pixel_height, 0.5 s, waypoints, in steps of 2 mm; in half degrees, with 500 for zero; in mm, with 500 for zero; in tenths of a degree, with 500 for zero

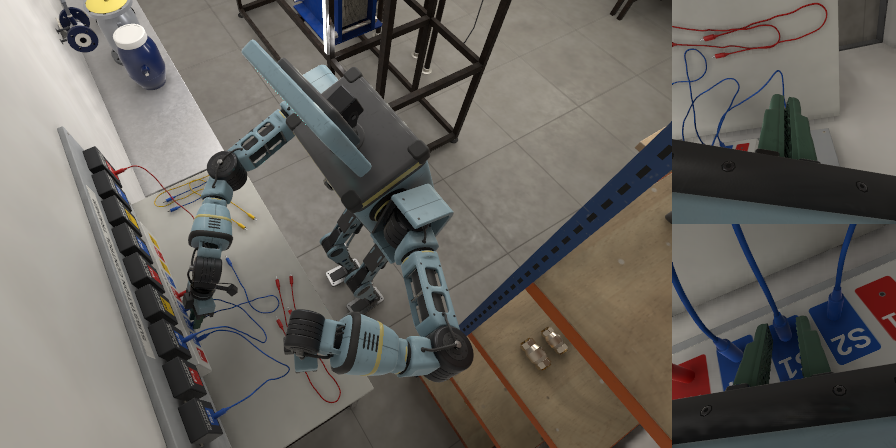R -427 1188 312, -34 83 -44, 50 -24 -83, 24. L -81 988 182, -7 100 0, 10 1 -99, 3. Base. Camera 2128, -1 88 47, 100 1 0

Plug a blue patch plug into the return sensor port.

R196303517500500500500 L299343563499503503504 B500500500
